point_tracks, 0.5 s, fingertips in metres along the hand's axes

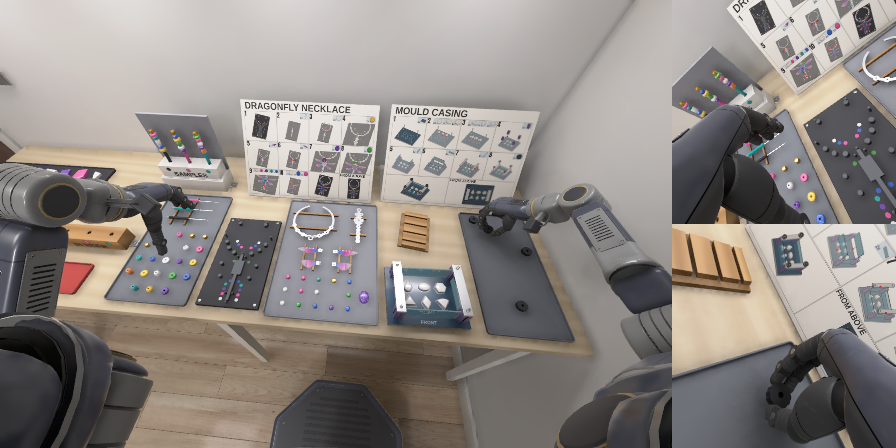R 452 13 772, 0 60 80, -54 -67 51, 18, tips 15 30 124, 24 63 125, 7 63 125, -10 43 56, -22 42 51. L -333 3 544, 0 61 79, -9 79 -61, 96, tips 15 12 123, 21 -106 124, 4 -106 125, -13 -107 122, -28 -104 102. Base. Camera 664, 0 -61 -80
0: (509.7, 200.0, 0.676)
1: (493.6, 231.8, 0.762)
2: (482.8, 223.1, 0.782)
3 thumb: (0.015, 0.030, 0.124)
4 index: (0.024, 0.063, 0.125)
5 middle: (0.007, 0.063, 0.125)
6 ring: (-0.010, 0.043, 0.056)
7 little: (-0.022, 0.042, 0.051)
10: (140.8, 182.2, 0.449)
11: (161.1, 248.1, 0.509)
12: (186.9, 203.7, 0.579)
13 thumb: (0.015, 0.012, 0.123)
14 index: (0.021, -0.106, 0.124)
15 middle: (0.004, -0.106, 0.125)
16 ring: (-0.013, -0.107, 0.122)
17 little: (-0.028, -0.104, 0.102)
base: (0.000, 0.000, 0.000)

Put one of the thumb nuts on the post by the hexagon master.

0: (493.1, 205.3, 0.634)
1: (476.9, 235.0, 0.727)
2: (468.2, 232.6, 0.732)
3 thumb: (0.016, 0.042, 0.121)
4 index: (0.023, 0.056, 0.123)
5 middle: (0.006, 0.056, 0.122)
6 ring: (-0.011, 0.043, 0.056)
10: (140.9, 182.2, 0.449)
11: (161.2, 248.0, 0.509)
12: (187.0, 203.6, 0.579)
